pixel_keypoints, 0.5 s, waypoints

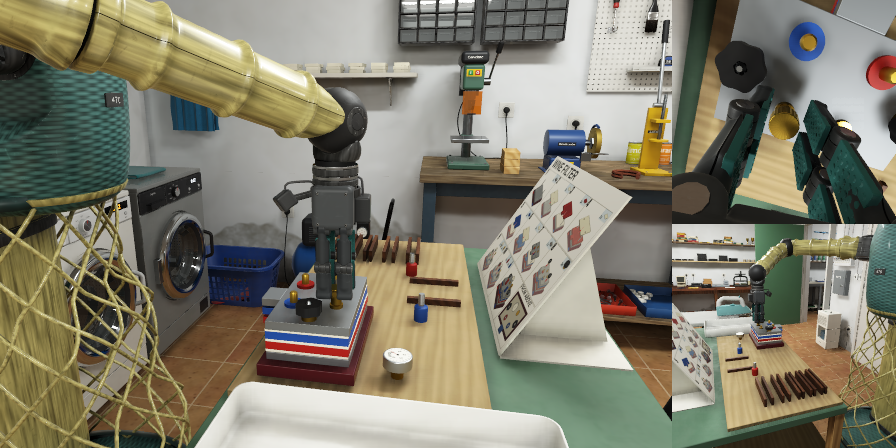R 0 84 709, 1 97 26, 13 -25 96, 29. Base. Camera 1266, 0 -96 -27

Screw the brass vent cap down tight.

R499465500498591512499578489
